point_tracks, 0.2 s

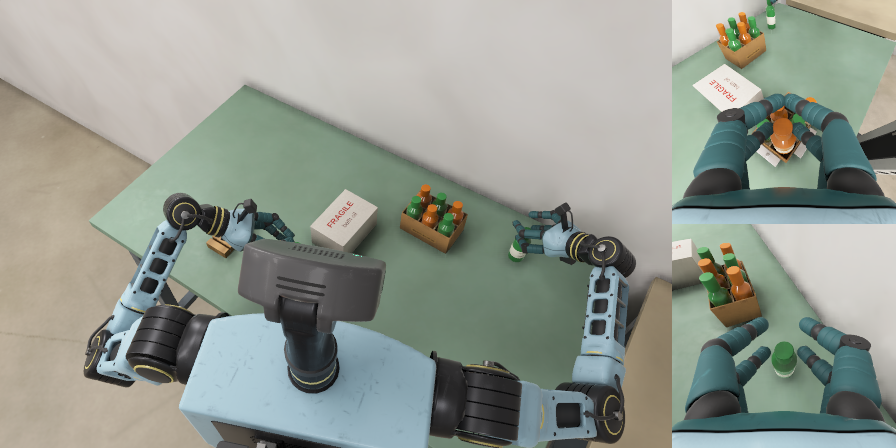R 436 6 1244, -44 -27 86, 85 -44 30, 31, tips 19 -24 131, 19 24 131, -19 24 131, -19 -24 131. L -110 38 1156, 86 28 43, 2 81 -58, 0, tips 19 7 131, 19 -7 130, -19 -18 131, -19 16 131. Base. Camera 1141, -2 -58 -81
0: (569.0, 241.7, 1.141)
1: (518.0, 230.8, 1.236)
2: (534.7, 220.9, 1.251)
3: (0.019, -0.024, 0.131)
4: (0.019, 0.024, 0.131)
5: (-0.019, 0.024, 0.131)
6: (-0.019, -0.024, 0.131)
10: (229.8, 224.8, 1.104)
11: (282.9, 244.7, 1.150)
12: (283.2, 236.9, 1.162)
13: (0.019, 0.007, 0.131)
14: (0.019, -0.007, 0.130)
15: (-0.019, -0.018, 0.131)
16: (-0.019, 0.016, 0.131)
base: (0.000, 0.000, 0.000)

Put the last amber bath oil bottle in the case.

0: (569.1, 241.6, 1.141)
1: (518.1, 230.7, 1.236)
2: (534.8, 220.8, 1.251)
4: (0.019, 0.023, 0.131)
5: (-0.019, 0.023, 0.131)
6: (-0.019, -0.023, 0.131)
10: (230.2, 225.9, 1.107)
11: (283.1, 245.8, 1.153)
12: (283.4, 237.9, 1.165)
13: (0.019, 0.005, 0.129)
14: (0.019, -0.004, 0.129)
15: (-0.019, -0.013, 0.130)
16: (-0.019, 0.011, 0.129)
